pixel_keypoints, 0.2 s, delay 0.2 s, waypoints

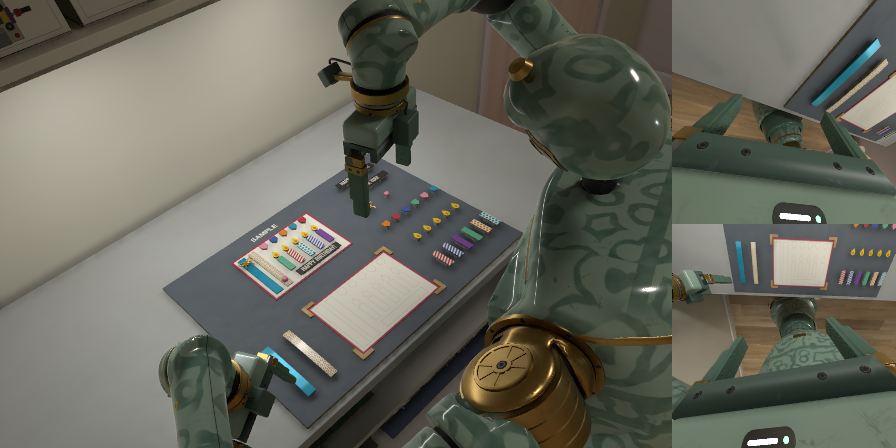R 64 -58 820, 8 73 67, 51 -61 60, 110. L -96 293 930, 40 52 75, 33 -85 41, 110. Base. Camera 893, -8 -73 -67

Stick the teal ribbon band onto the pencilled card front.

R542318500523476499567395500 L429655575476670561428764560 B500500500
